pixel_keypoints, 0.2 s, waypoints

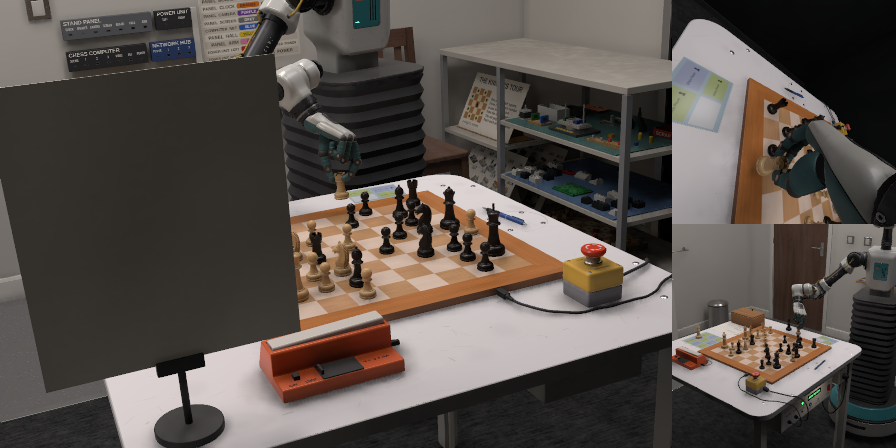R 7 -103 1786, 3 99 10, 99 -1 -17, 14, tips 15 32 125, 24 62 125, 6 60 124, -10 42 56, -22 42 51. Base. Camera 591, -7 -94 -33

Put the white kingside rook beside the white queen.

R501330488498415489507416490t502507498i499494498m500499500r500500500l501499501 B500500500
